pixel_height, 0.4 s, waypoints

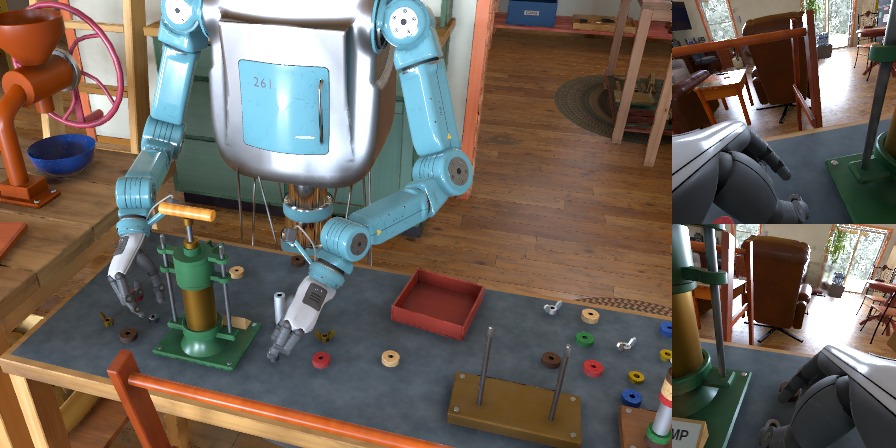R -354 748 967, 45 85 -29, -55 0 -84, 19, tips 15 23 124, 15 70 126, 6 43 74. L -108 751 857, -53 85 5, 8 0 100, 16, tips 15 -25 124, 15 -69 125, 6 -43 73. Base. Camera 788, 0 51 86, 100 0 0

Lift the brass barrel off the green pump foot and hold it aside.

R148270107499495512529t500478500i500522500m500500500 L270313103502503511530t500523500i500477500m500500501 B500500500
